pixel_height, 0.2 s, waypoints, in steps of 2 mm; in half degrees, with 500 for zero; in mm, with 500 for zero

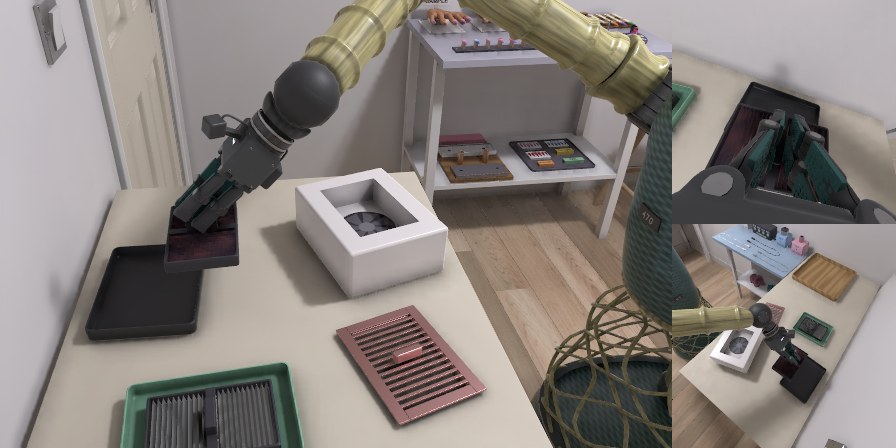R -199 452 727, -70 71 -10, -16 -1 99, 11. Camera 1392, 0 55 84, 100 0 0

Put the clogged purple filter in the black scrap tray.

R174222462500501501489
